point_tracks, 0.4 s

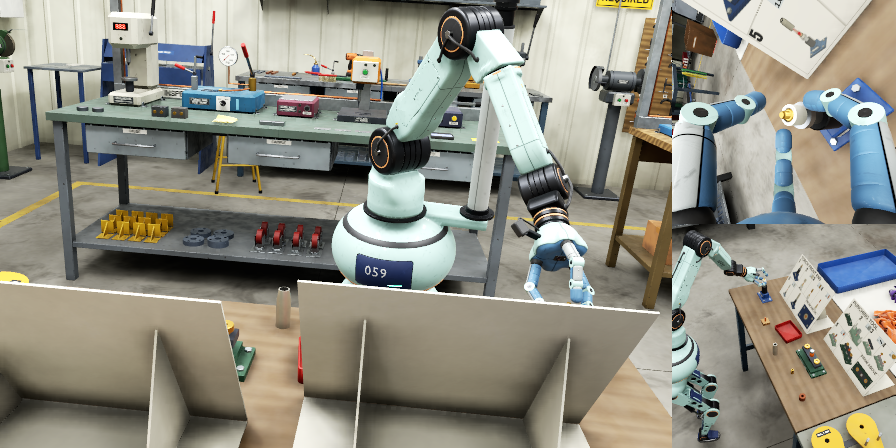R 377 129 989, -4 79 -61, -5 61 79, 41, tips 0 -28 147, 25 14 147, -25 14 147. Base. Camera 561, 6 -95 -32
0: (554.9, 243.0, 1.063)
1: (575.2, 293.1, 0.965)
2: (561.7, 312.4, 1.013)
3: (0.000, -0.028, 0.147)
4: (0.025, 0.014, 0.147)
5: (-0.025, 0.014, 0.147)
base: (0.000, 0.000, 0.000)

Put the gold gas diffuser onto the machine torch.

0: (552.4, 231.3, 1.058)
1: (568.1, 285.2, 0.971)
2: (560.7, 296.0, 0.998)
3: (0.000, -0.020, 0.144)
4: (0.014, 0.008, 0.142)
5: (-0.014, 0.008, 0.142)
